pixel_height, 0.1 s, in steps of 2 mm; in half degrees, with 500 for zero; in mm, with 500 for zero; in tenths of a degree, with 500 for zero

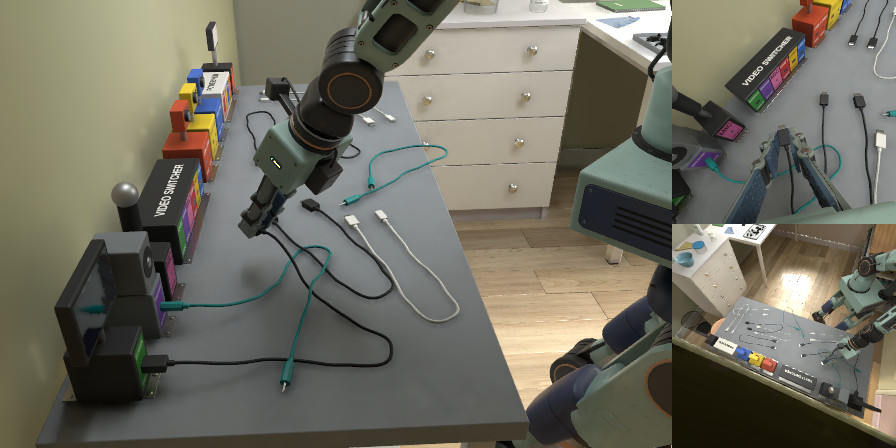R -113 429 732, -45 82 34, 61 1 79, 18. Base. Camera 1313, -1 51 86, 100 2 0

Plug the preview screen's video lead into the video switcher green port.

R250214442500481500482 B500500500
